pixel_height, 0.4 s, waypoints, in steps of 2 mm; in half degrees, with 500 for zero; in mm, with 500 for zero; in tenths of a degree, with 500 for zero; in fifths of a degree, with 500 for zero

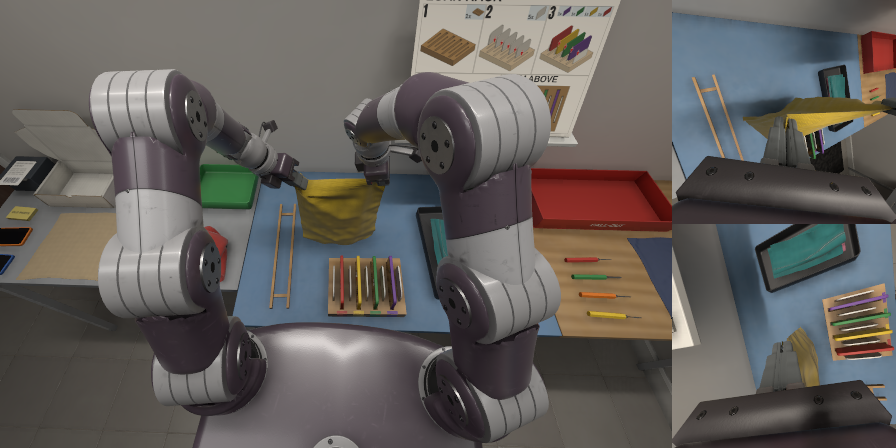R 115 550 482, 27 93 24, -5 26 -96, 2. L -90 587 501, 51 83 21, 83 -41 -39, 6. Base. Head 5 57. Camera 1678, 0 84 54, 100 0 0

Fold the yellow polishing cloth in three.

R383178564500500500499 L300182546500500500495 B500500500 E501500
